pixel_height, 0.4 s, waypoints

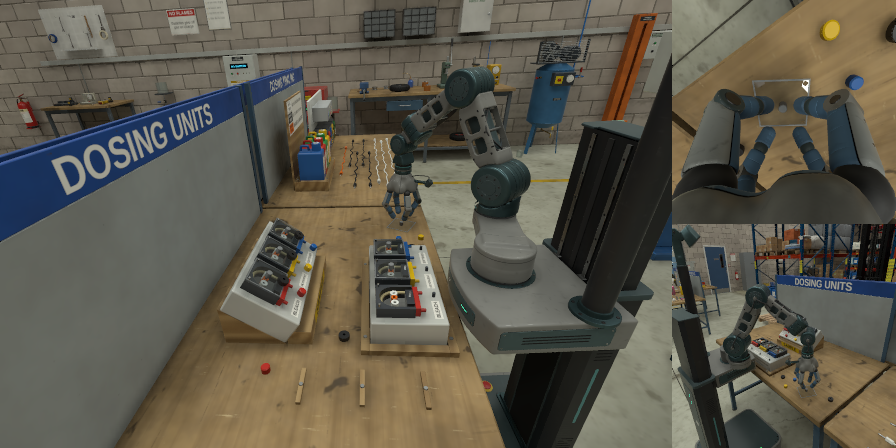R 215 557 1128, 0 100 0, -98 0 -18, 42, tips 0 -30 157, 30 0 157, 0 31 157, -30 0 158. Base. Camera 612, -2 46 89, 100 5 0

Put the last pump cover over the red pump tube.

R400218028501500500486t500508500i494500500m500492500r508500500 B500500500
